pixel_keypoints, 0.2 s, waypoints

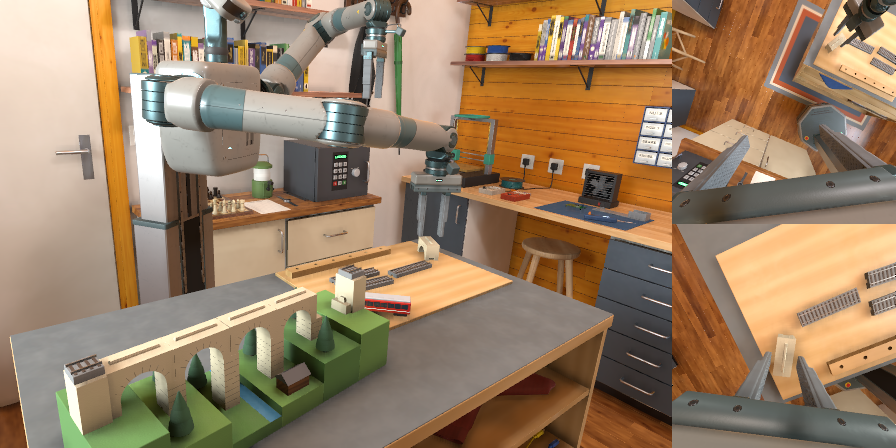R 264 21 1306, -5 95 30, -99 -1 -11, 47. L 122 -431 1554, -4 96 29, -35 26 -90, 128. Base. Camera 470, 4 -96 -29

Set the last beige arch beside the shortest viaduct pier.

R597452502604513502581513502 L538249500529306500541306500 B500500500
